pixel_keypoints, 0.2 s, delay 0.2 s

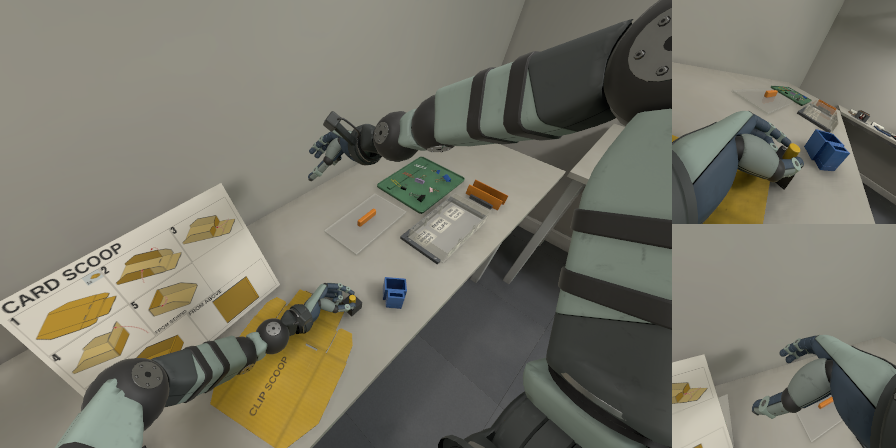R -41 -119 593, -71 47 52, 3 -72 69, 67, tips 13 -1 105, 20 79 106, 5 79 105, -8 34 55. L 35 180 729, 97 14 21, 5 72 -69, 11, tips 13 -23 104, 13 -56 105, 5 -37 62, -8 -33 55. Base. Head -24 46. Camera 692, 0 -70 -72

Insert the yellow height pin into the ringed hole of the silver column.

R524349500476429496480388503t500500500i500500500m500500500r500500500 L464603500514617504513604497t500495500i501506500m500500500r500500500 B500500500 E501500
